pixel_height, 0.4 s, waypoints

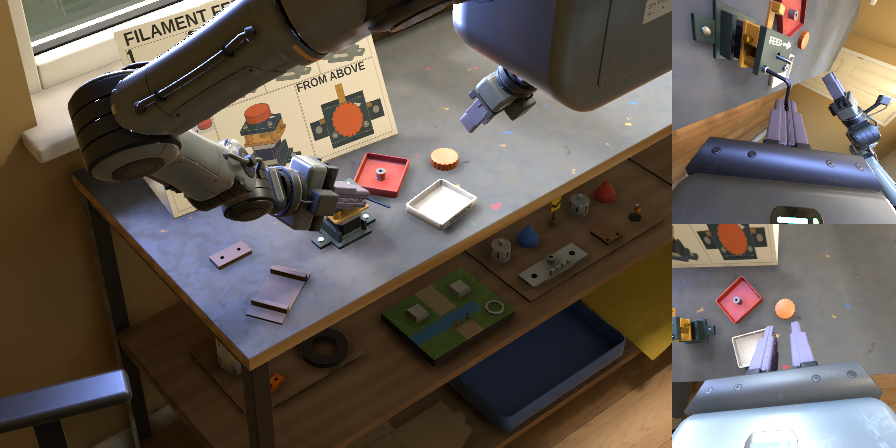R 199 1023 1425, -36 85 40, 74 0 67, 22. L 8 1032 1250, 71 49 51, 30 -86 40, 4. Base. Camera 1148, -1 66 76, 100 2 0

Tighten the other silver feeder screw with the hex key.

R476118125501500500500 L351198116500514502497 B500501500
